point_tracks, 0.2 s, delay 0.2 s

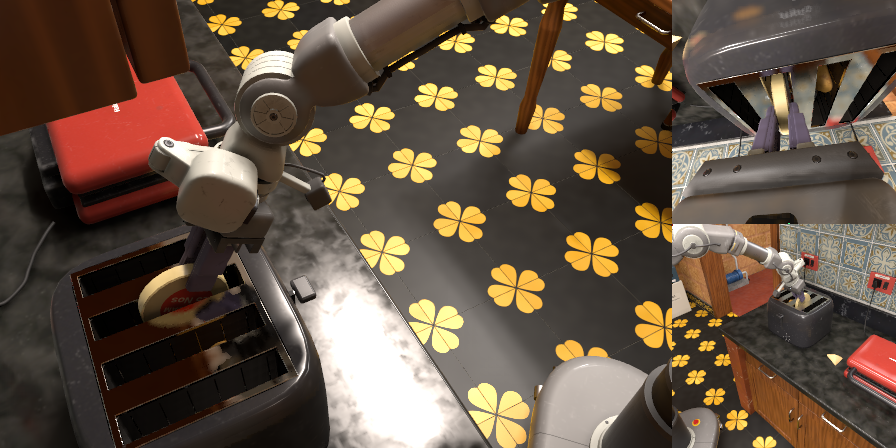R -151 52 673, -44 74 51, 45 67 -59, 17. Camera 758, 0 -66 -75
0: (235.8, 185.4, 0.612)
1: (191.4, 258.7, 0.684)
2: (202.1, 283.0, 0.662)

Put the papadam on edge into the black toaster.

0: (237.7, 192.1, 0.620)
1: (193.9, 264.9, 0.690)
2: (203.7, 287.1, 0.670)
